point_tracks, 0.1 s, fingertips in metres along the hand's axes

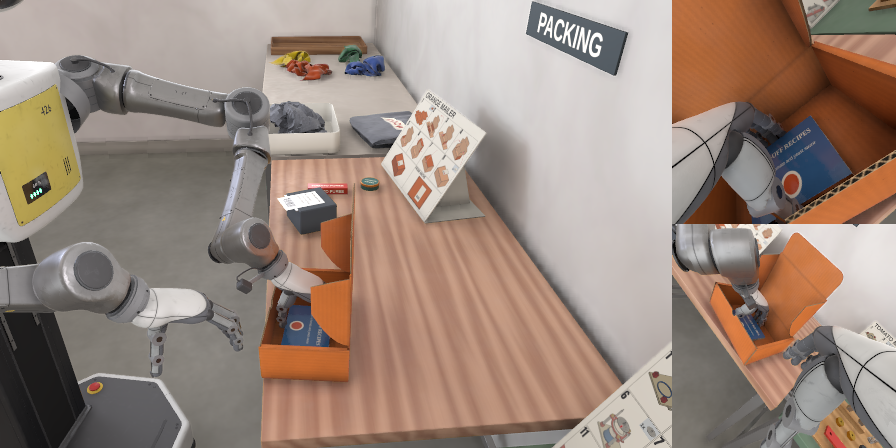R -222 197 814, 7 84 54, 88 -31 37, 104, tips 9 -10 133, 25 113 135, 7 113 136, -12 113 132. L -60 214 1095, 1 84 55, -100 -3 6, 91, tips 10 2 134, 25 -105 136, 7 -106 135, -11 -105 131. Base. Camera 756, 1 -86 -51
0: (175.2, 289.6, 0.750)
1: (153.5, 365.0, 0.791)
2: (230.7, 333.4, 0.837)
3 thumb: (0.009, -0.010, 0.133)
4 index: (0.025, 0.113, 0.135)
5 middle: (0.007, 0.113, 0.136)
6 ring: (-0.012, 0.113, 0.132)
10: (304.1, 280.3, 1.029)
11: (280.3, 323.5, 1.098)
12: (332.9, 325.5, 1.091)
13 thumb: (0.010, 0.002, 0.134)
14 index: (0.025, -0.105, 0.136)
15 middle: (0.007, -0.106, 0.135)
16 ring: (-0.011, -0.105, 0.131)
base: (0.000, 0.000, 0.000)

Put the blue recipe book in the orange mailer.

0: (175.5, 289.7, 0.750)
1: (153.8, 365.0, 0.792)
2: (231.0, 333.5, 0.837)
3 thumb: (0.009, -0.009, 0.133)
6 ring: (-0.012, 0.112, 0.132)
10: (304.1, 280.6, 1.029)
11: (281.1, 323.7, 1.098)
12: (332.3, 325.7, 1.092)
16 ring: (-0.011, -0.106, 0.132)
